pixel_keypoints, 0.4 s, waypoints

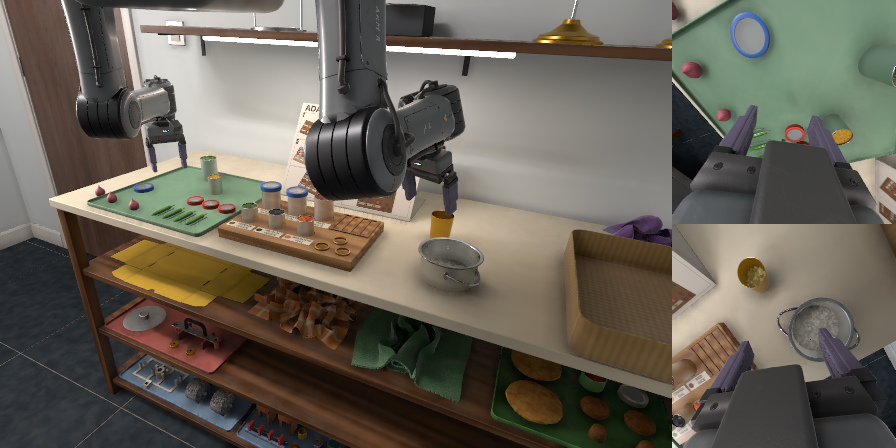R 202 -51 884, 22 75 62, 66 35 -66, 94. L -495 -174 1223, -3 90 43, 85 -21 49, 73. Base. Camera 1289, 3 -90 -43

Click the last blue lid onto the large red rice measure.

R587391500 L302358535324412535292419532 B500500500
